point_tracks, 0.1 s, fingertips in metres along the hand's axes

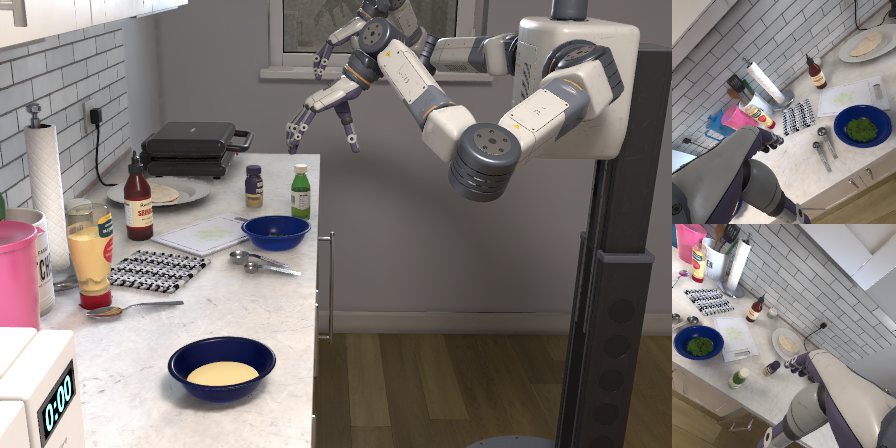R 16 -357 1814, -2 95 32, -100 -1 -2, 96, tips 15 -12 123, 21 106 124, 4 106 125, -13 107 122, -28 104 102. L -22 -146 1427, -2 95 32, 100 1 2, 96, tips 15 12 123, 21 -106 124, 4 -106 125, -13 -107 122, -28 -104 102. Camera 585, 2 -95 -32
0: (342.7, 22.9, 1.776)
1: (365.9, 74.8, 1.815)
2: (317.6, 74.1, 1.813)
3 thumb: (0.015, -0.012, 0.123)
4 index: (0.021, 0.106, 0.124)
5 middle: (0.004, 0.106, 0.125)
6 ring: (-0.013, 0.107, 0.122)
7 little: (-0.028, 0.104, 0.102)
10: (324.1, 81.6, 1.389)
11: (354.1, 145.9, 1.428)
12: (292.7, 145.2, 1.426)
13 thumb: (0.015, 0.012, 0.123)
14 index: (0.021, -0.106, 0.124)
15 middle: (0.004, -0.106, 0.125)
16 ring: (-0.013, -0.107, 0.122)
17 little: (-0.028, -0.104, 0.102)

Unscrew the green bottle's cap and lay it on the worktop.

5 middle: (0.004, 0.104, 0.125)
